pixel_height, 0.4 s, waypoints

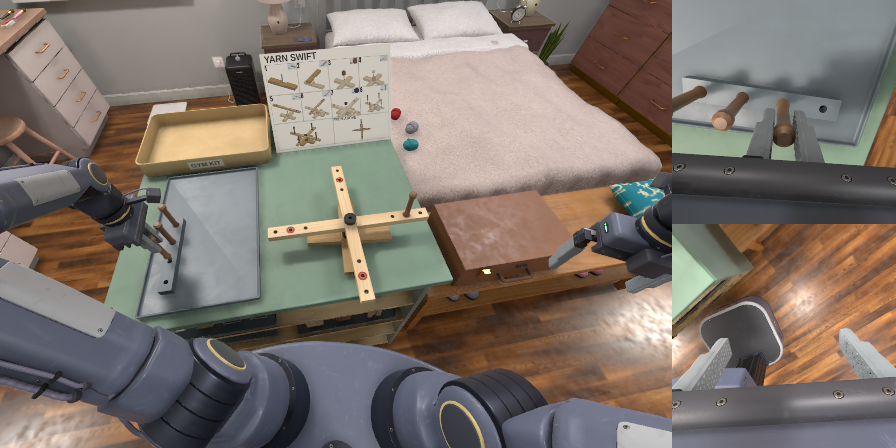R 444 439 207, 0 100 0, 93 0 -37, 110. L -439 583 351, 10 100 2, 24 0 -97, 18. Base. Camera 693, 0 82 58, 100 0 0

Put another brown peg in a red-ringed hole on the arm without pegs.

R594272253 L211210149501500499482 B500500500
